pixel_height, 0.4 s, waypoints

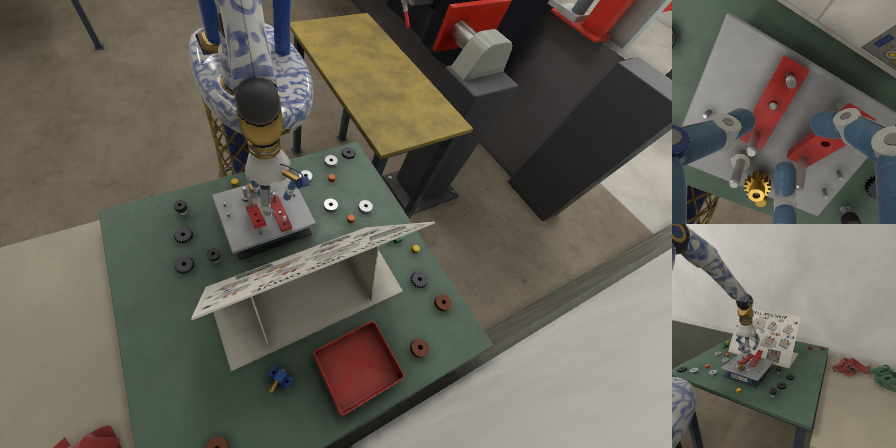R -71 606 421, 6 100 -8, -90 2 -43, 46, tips 0 -32 146, 26 16 146, -25 16 146. Base. Camera 725, 10 85 52, 99 -12 0

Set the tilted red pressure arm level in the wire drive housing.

R254194134470503487502t500500500i502500501m498501500 B500500500
